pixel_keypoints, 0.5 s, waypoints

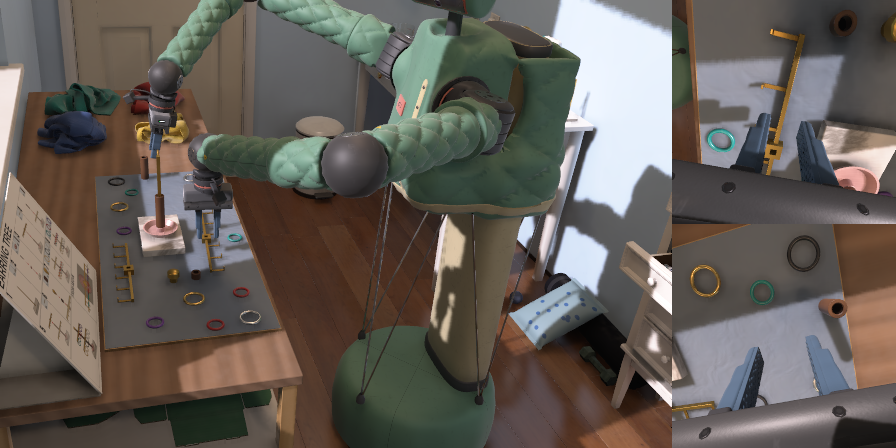R -496 -202 2028, -25 87 43, -28 -49 83, 44. L -307 20 1777, -8 87 48, -97 4 -24, 28. Base. Camera 973, 8 -87 -49

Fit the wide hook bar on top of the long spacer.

R306322526309390529307376528 L372444500362512500382510500 B500500500
